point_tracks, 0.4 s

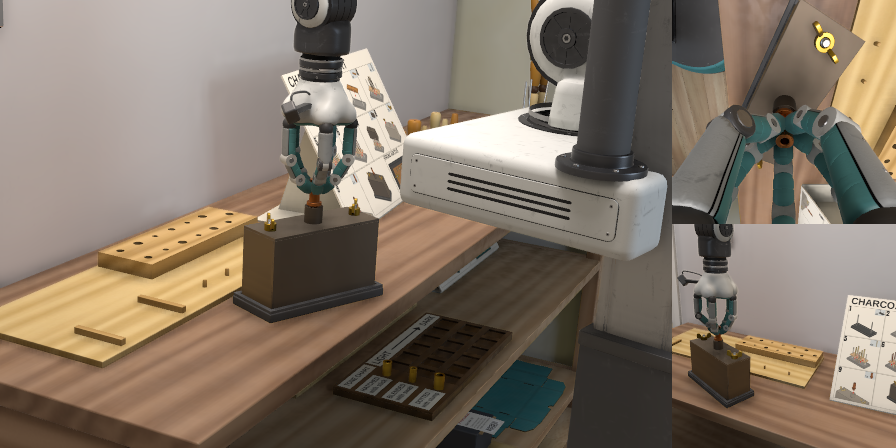R -29 -57 1580, -5 96 29, -25 -29 92, 7, tips 0 -10 145, 11 -2 145, 7 10 145, -8 10 146, -10 -4 145. Base. Camera 580, 6 -96 -29
0: (318.3, 98.4, 1.545)
1: (316.5, 184.9, 1.567)
2: (312.1, 179.9, 1.593)
3: (0.000, -0.010, 0.145)
4: (0.011, -0.002, 0.145)
5: (0.007, 0.010, 0.145)
6: (-0.008, 0.010, 0.146)
7: (-0.010, -0.004, 0.145)
base: (0.000, 0.000, 0.000)

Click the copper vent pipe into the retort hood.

0: (317.9, 103.4, 1.547)
1: (318.1, 192.0, 1.558)
2: (310.0, 182.7, 1.604)
3: (0.001, 0.016, 0.124)
4: (-0.026, 0.007, 0.110)
5: (-0.017, -0.020, 0.110)
6: (0.016, -0.021, 0.111)
7: (0.026, 0.013, 0.109)
